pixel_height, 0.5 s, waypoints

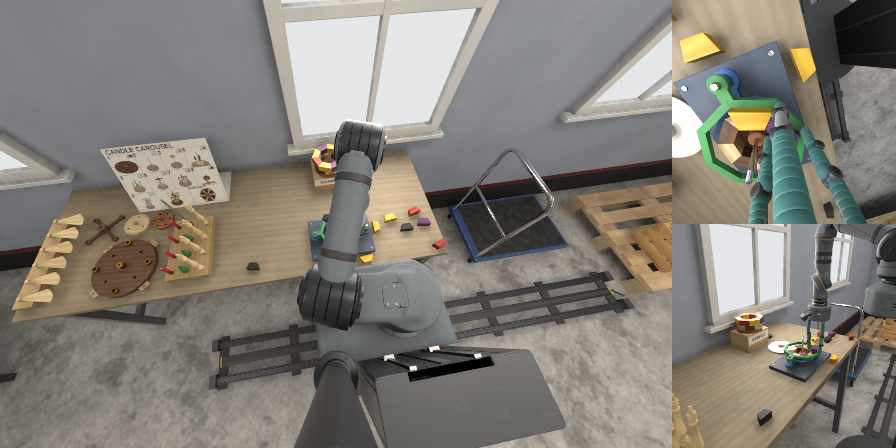R 54 847 364, 0 100 -1, 53 -1 -85, 51. Base. Camera 940, 0 89 46, 100 0 0

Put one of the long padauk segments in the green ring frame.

R360230125500501500500
